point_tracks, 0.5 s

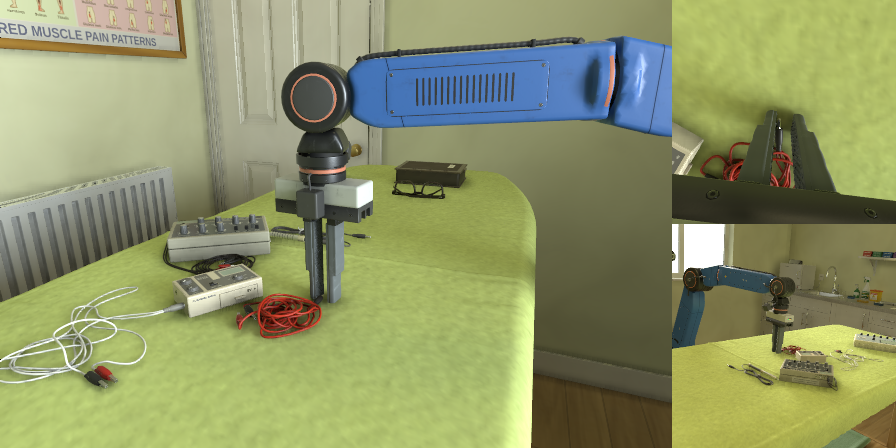R -15 98 663, 2 95 30, 88 13 -45, 17. Camera 306, -1 -95 -30
0: (322.6, 210.8, 0.626)
1: (313.6, 287.2, 0.671)
2: (335.8, 292.2, 0.654)

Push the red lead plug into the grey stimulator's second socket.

0: (314.0, 211.6, 0.606)
1: (309.5, 286.8, 0.660)
2: (331.9, 291.9, 0.643)
